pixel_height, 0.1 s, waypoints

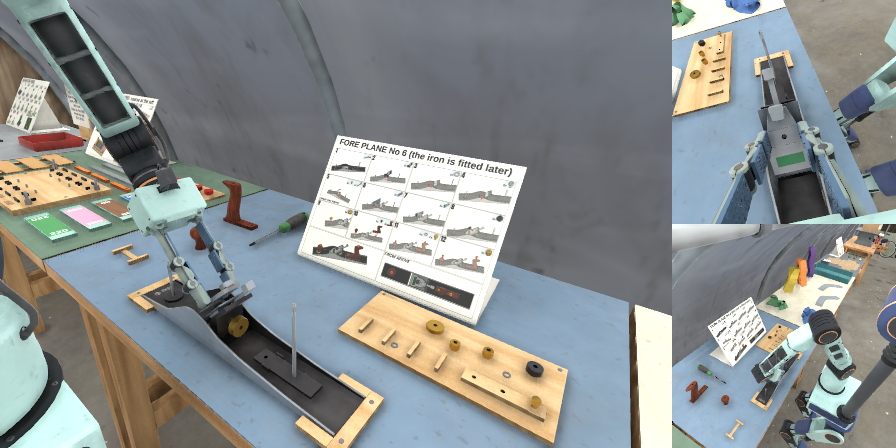R -181 335 489, 56 72 -42, -59 -1 -81, 42. Base. Camera 423, 2 41 91, 100 -4 0

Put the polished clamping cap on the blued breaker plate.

R217291081500500500490 B500500500
